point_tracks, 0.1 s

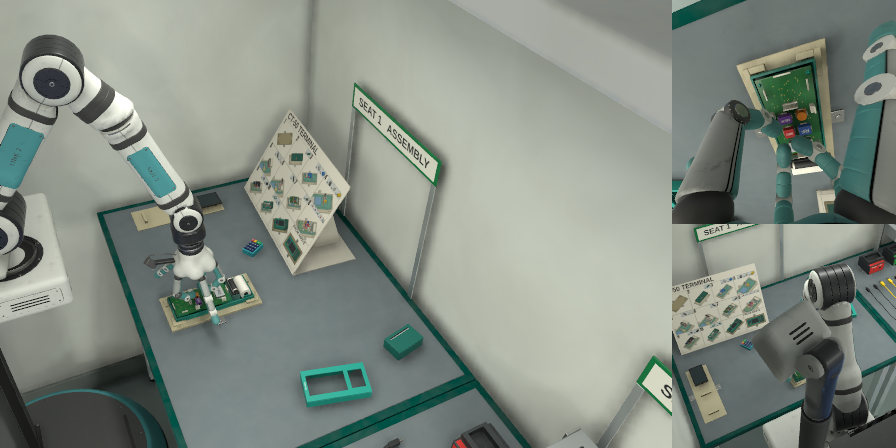R -339 170 1509, -3 77 63, 66 -46 59, 18, tips 0 -17 133, 113 -36 129, 10 14 133, -10 13 132, -110 -36 132. Base. Camera 1182, 7 -77 -64
0: (191.8, 256.0, 1.433)
1: (191.6, 296.0, 1.498)
2: (203.8, 288.0, 1.520)
3: (0.000, -0.017, 0.133)
4: (0.113, -0.036, 0.129)
5: (0.010, 0.014, 0.133)
6: (-0.010, 0.013, 0.132)
7: (-0.110, -0.036, 0.132)
base: (0.000, 0.000, 0.000)

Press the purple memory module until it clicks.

0: (192.2, 257.6, 1.437)
1: (191.4, 297.2, 1.502)
2: (204.5, 290.1, 1.522)
3: (0.000, -0.017, 0.132)
7: (-0.113, -0.037, 0.129)
